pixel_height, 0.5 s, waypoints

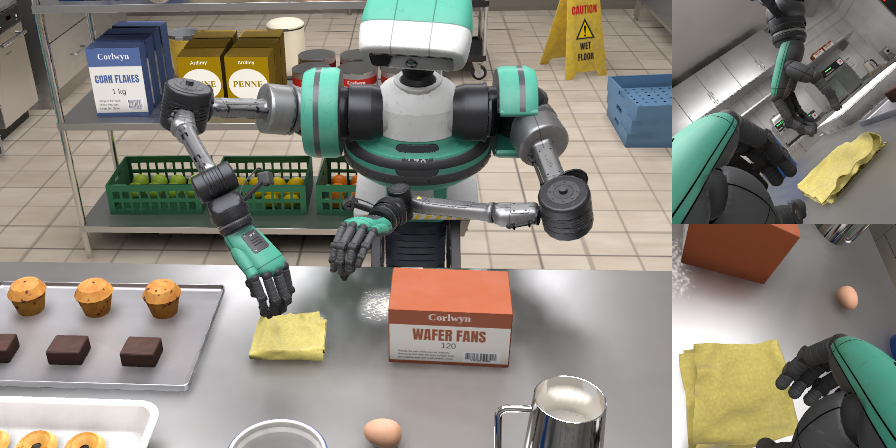R -147 785 1168, -7 100 7, 76 10 -64, 45, tips 15 17 124, 21 77 125, 4 77 125, -13 77 122, -27 79 109. L -19 809 1292, -36 63 -69, 38 77 51, 20, tips 15 -29 124, 21 -64 125, 4 -65 126, -13 -64 122, -27 -67 109. Camera 872, -2 48 88, 100 4 0

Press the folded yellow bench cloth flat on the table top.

R258297069498443493501t500500500i500500500m500500500r500500500l500500500 L325286058537471493500t500500500m500500500l499500500
